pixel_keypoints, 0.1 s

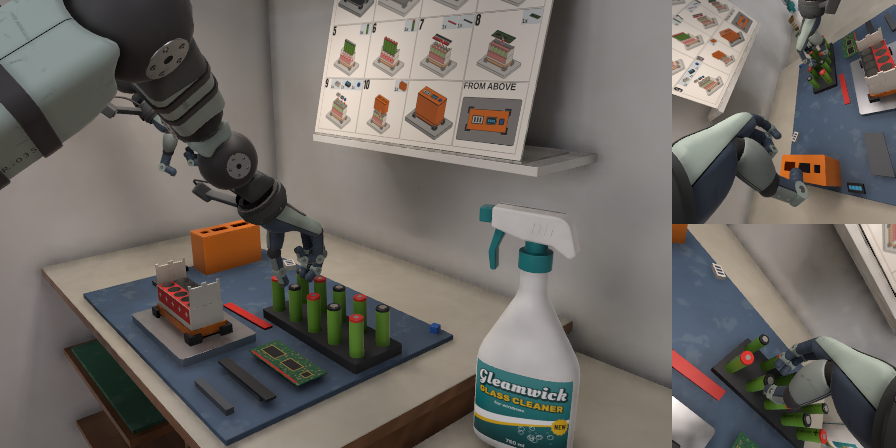R -56 71 795, 2 96 28, 79 -19 59, 24, tips 13 21 105, 20 58 105, 5 57 105, -8 34 56. L -251 -81 982, 3 96 28, -98 -2 17, 31, tips 12 -9 91, 13 -70 92, 5 -37 62, -8 -34 55. Base. Camera 378, -2 -96 -28

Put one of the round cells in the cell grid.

R455462503448591506469581501t500506500i500495500m500495500r500500500 L347323500339428501369429500t500500500i500500500m500500500r500500500 B500500500
